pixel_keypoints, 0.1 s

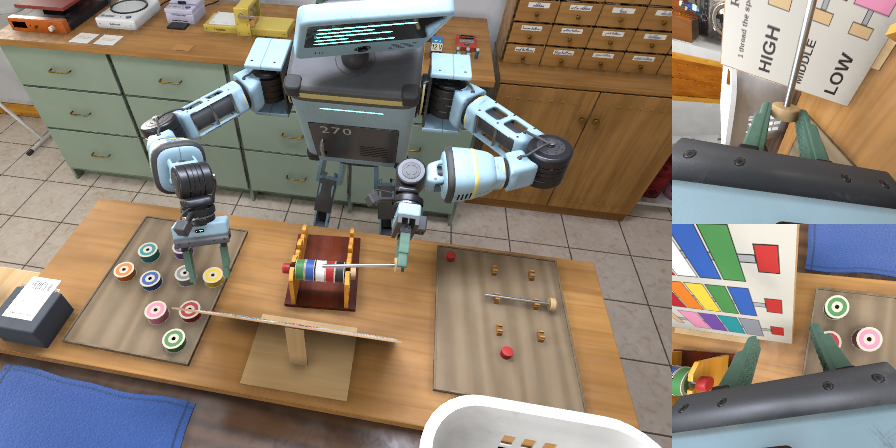R -275 109 957, 9 95 29, -99 12 -11, 62. L 140 86 947, -15 93 -32, 0 33 94, 30. Base. Camera 955, 0 -68 -73

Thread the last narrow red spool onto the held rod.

R364495500 L569481500563559485564557515 B504470499
